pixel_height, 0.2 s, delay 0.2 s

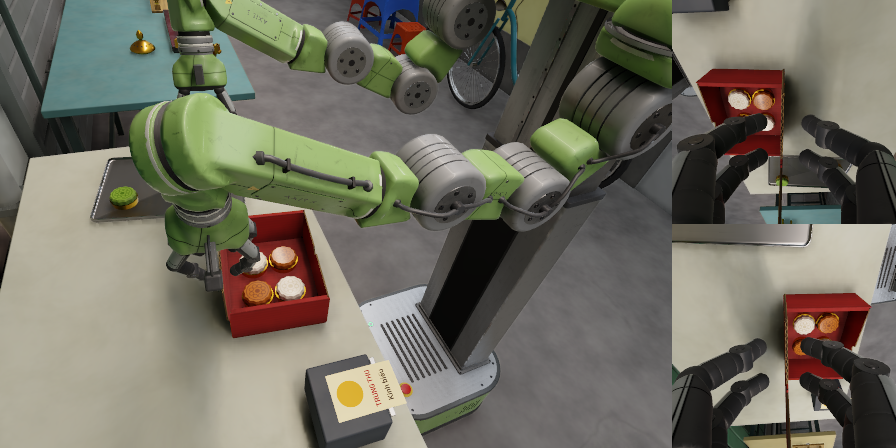R -205 450 682, 9 95 -30, 97 -1 25, 30, tips 19 -23 147, 18 23 147, -18 22 147, -18 -23 147. L -127 450 378, -7 95 30, -97 0 -24, 30, tips 18 23 147, 18 -23 147, -18 -23 147, -18 23 146. Base. Camera 722, 6 69 72, 100 -9 0

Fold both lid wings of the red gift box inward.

R212152242500500500484t500508500i500491500m500492500r500508500 L220267243500500500485t500492500i500508500m500508500r500492500 B500500500
